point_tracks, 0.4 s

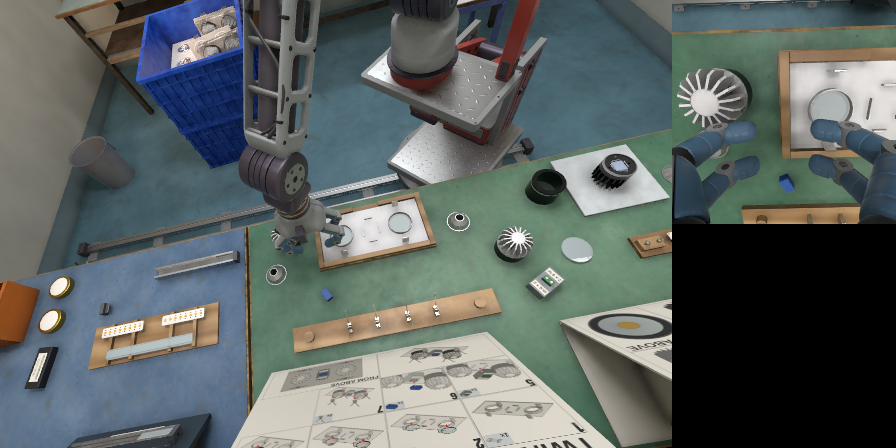R -47 37 677, 17 46 87, 97 -22 -8, 46, tips 18 -31 130, 18 31 131, -18 31 131, -18 -31 130. Base. Camera 655, -17 -46 -87
0: (297.9, 212.9, 0.573)
1: (298.6, 243.1, 0.680)
2: (327.9, 236.5, 0.675)
3: (0.018, -0.031, 0.130)
4: (0.018, 0.031, 0.131)
5: (-0.018, 0.031, 0.131)
6: (-0.018, -0.031, 0.130)
base: (0.000, 0.000, 0.000)

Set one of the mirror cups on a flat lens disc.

0: (255.6, 236.9, 0.570)
1: (262.9, 263.3, 0.677)
2: (292.0, 256.9, 0.672)
